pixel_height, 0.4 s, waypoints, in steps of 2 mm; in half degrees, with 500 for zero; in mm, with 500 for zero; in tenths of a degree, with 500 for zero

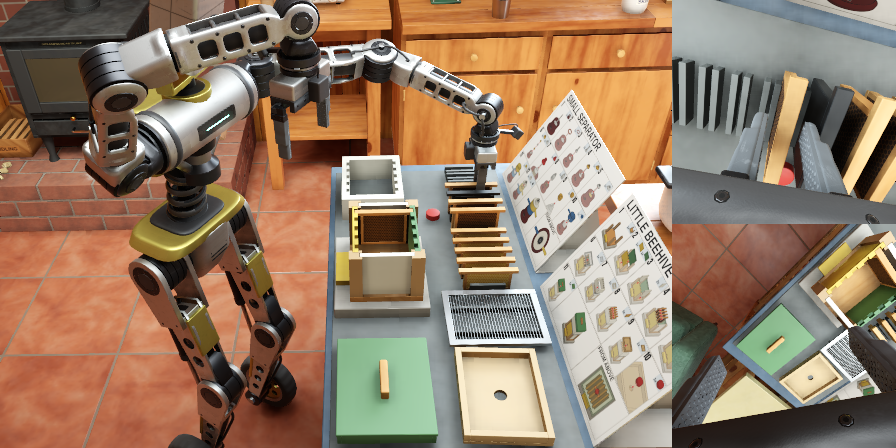R -74 570 984, 0 100 0, 51 0 86, 110. L 332 959 1392, 0 100 0, -1 0 -100, 30. Base. Camera 1877, -2 61 79, 100 4 0

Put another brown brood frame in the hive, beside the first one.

R304134654 L478182458500500500470 B500500500
